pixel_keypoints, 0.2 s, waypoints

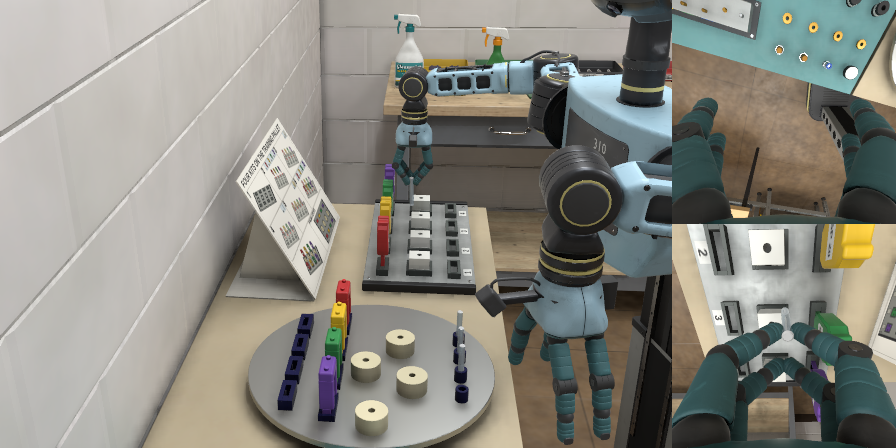R 180 -110 1898, 2 92 40, -99 -3 11, 4, tips 19 -7 131, 19 13 131, -19 5 130, -19 -6 130. L 227 168 837, 2 91 42, -16 -41 90, 112, tips 19 66 131, 19 -66 131, -19 -66 131, -19 66 131. Base. Camera 843, -2 -91 -42

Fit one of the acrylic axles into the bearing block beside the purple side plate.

R584343540586413540578413540t500511495i500482491m500486493r500514493 L729589500693689500745801500 B500500500
